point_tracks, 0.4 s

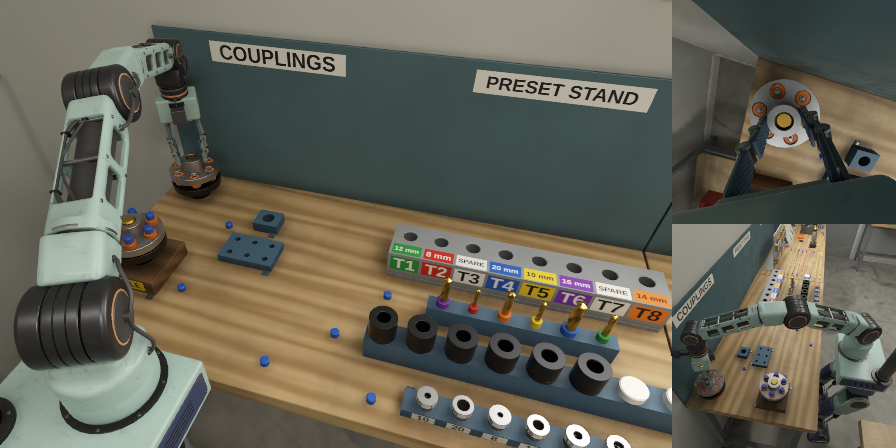R -386 -182 1240, -1 71 71, 97 -18 19, 53. Base. Camera 797, -1 -75 -66
0: (179.8, 115.3, 1.155)
1: (175.9, 156.7, 1.233)
2: (203.9, 152.6, 1.247)
base: (0.000, 0.000, 0.000)

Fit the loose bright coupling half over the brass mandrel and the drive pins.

0: (179.8, 117.2, 1.157)
1: (177.7, 158.0, 1.236)
2: (202.0, 154.4, 1.248)
